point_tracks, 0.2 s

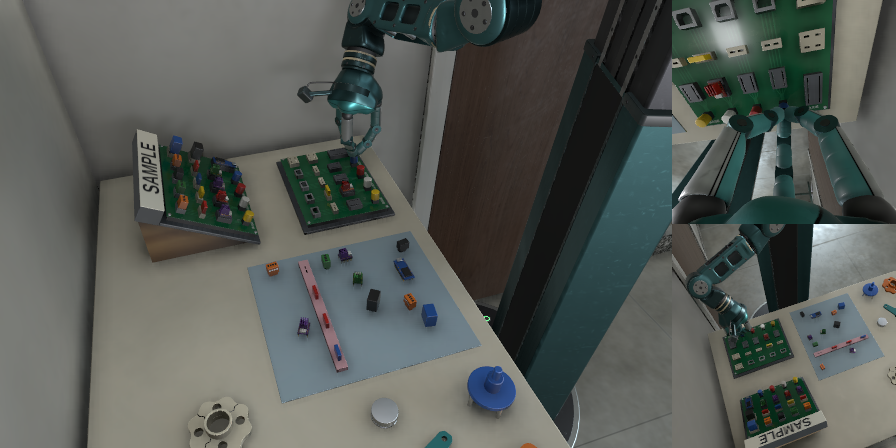R 36 -150 988, 1 74 67, 37 -63 68, 0, tips 0 -8 153, 8 4 154, -7 4 154. Base. Camera 1370, 0 -74 -67
0: (354.5, 89.6, 0.907)
1: (351.4, 148.7, 0.981)
2: (355.0, 143.3, 0.995)
3: (0.000, -0.008, 0.153)
4: (0.008, 0.004, 0.154)
5: (-0.007, 0.004, 0.154)
base: (0.000, 0.000, 0.000)

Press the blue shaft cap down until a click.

0: (354.4, 90.9, 0.909)
1: (351.4, 149.8, 0.983)
2: (355.0, 144.5, 0.996)
3: (0.000, -0.001, 0.150)
4: (0.000, 0.000, 0.149)
5: (0.000, 0.000, 0.149)
